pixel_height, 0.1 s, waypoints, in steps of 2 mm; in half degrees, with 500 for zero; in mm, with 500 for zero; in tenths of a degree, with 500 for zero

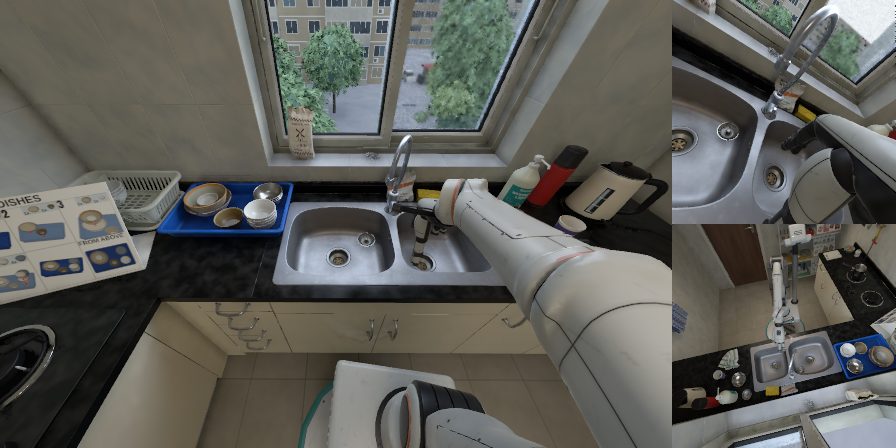R 251 524 454, -2 100 -1, 28 1 96, 133, tips 21 -13 176, 33 139 180, 8 145 178, -14 57 94, -30 56 84. Base. Camera 1480, 0 71 71, 100 0 0

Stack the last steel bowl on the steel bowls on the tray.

R440235478500517498499t500500501i501506498m500500500r500501499l500500500 B500501500
